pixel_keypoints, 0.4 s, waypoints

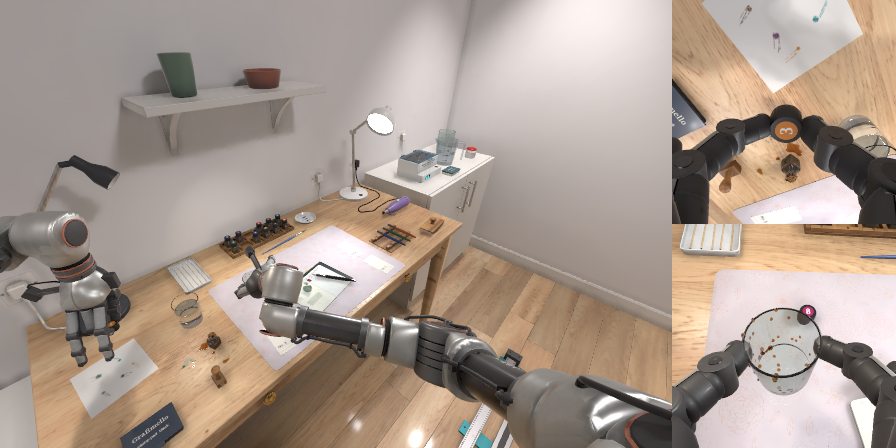R -231 158 808, -52 14 85, 70 -50 51, 40, tips 0 -30 145, 23 78 145, 0 27 146, -23 77 145. L -481 213 618, 0 84 54, -23 -52 82, 15, tips 0 19 144, 23 -78 145, 0 -14 145, -23 -78 145. Base. Camera 1424, 0 -85 -53

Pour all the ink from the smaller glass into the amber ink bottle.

R429603533415594549431586531t500513496i500500500m500480494r500500500 L250586500278641490274653510t500481493i500500500m500529485r500500500 B500500500
